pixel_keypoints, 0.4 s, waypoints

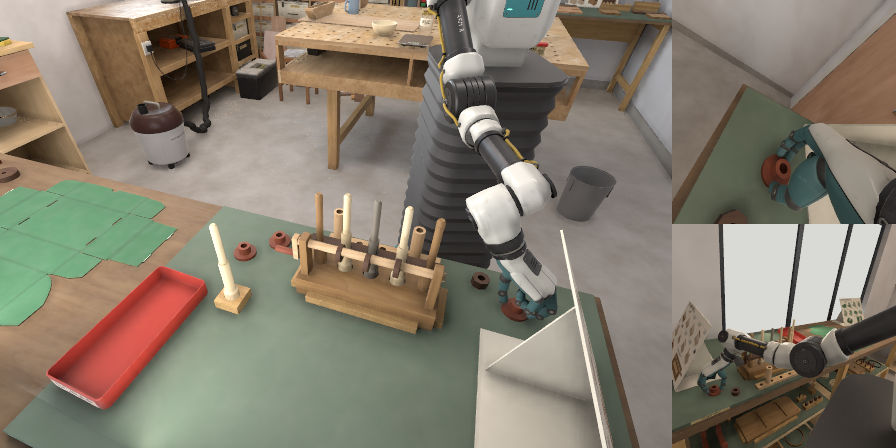R 359 157 702, -1 77 64, 82 37 -43, 37, tips 15 21 124, 24 72 126, 7 73 125, -10 41 66, -21 39 59. Base. Camera 607, 1 -76 -65

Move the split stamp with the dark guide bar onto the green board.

R704518453662577461697599455t500502500i500499499m500500500r500499500l501500500 B500500500
